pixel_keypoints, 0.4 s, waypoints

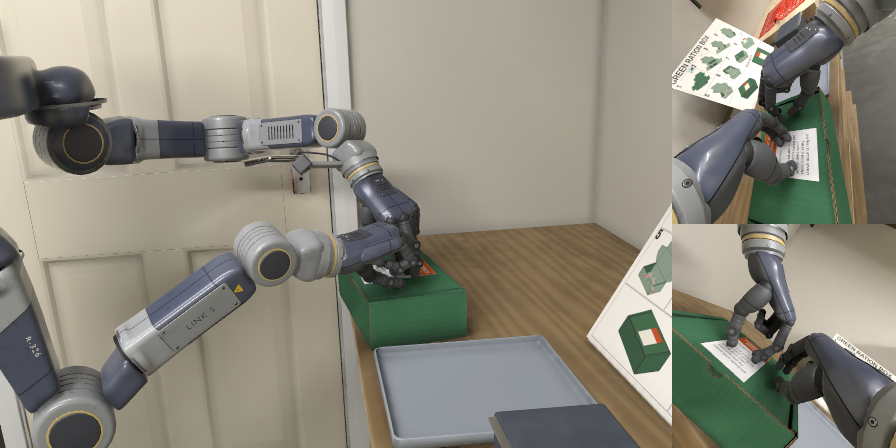R 99 79 946, 60 63 50, 64 -75 18, 9, tips 16 38 122, 23 62 125, 6 63 125, -10 40 66, -21 39 59. L 84 62 1017, 11 95 28, -59 -17 79, 29, tips 14 -25 124, 24 -70 126, 6 -70 126, -10 -40 66, -21 -39 60. Base. Camera 1247, -6 -96 -27

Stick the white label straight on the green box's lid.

R519513505552612500578566507t498467504i500499500m500499500r500500500l500500500 L531456501527557504548569500t504506500i500500500m500499500l500500500 B500500500
